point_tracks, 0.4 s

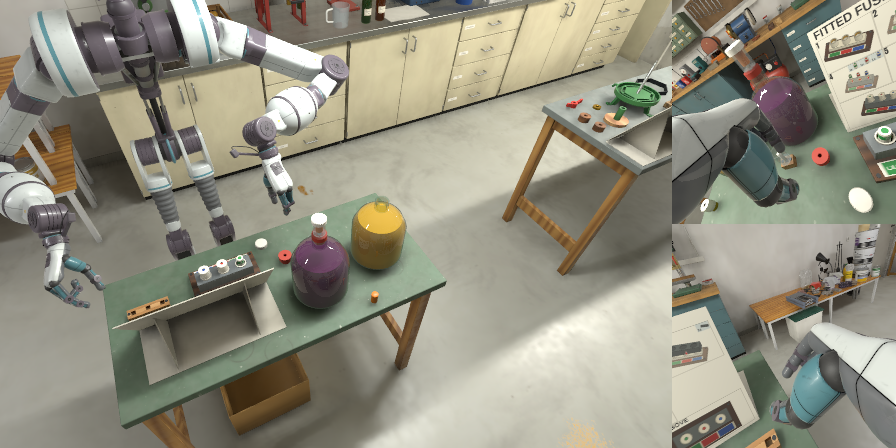R -710 203 1189, 62 66 42, -30 70 -65, 24, tips 21 27 153, 22 89 155, 8 54 93. L -188 -64 1388, -2 68 73, -64 -57 52, 29, tips 21 -24 153, 22 -92 155, 8 -54 93. Base. Camera 1185, 1 -68 -74
0: (52.4, 267.8, 1.139)
1: (95.3, 287.2, 1.204)
2: (84.9, 299.4, 1.175)
3: (0.021, 0.027, 0.153)
4: (0.022, 0.089, 0.155)
5: (0.008, 0.054, 0.093)
10: (276.2, 176.9, 1.300)
11: (275.2, 200.2, 1.401)
12: (283.5, 208.1, 1.375)
13: (0.021, -0.024, 0.153)
14: (0.022, -0.092, 0.155)
15: (0.008, -0.054, 0.093)
base: (0.000, 0.000, 0.000)

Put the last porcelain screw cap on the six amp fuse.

0: (52.5, 267.8, 1.139)
1: (95.4, 287.1, 1.204)
2: (84.9, 299.5, 1.175)
10: (304.3, 168.0, 1.337)
11: (300.1, 191.9, 1.435)
12: (311.1, 197.8, 1.416)
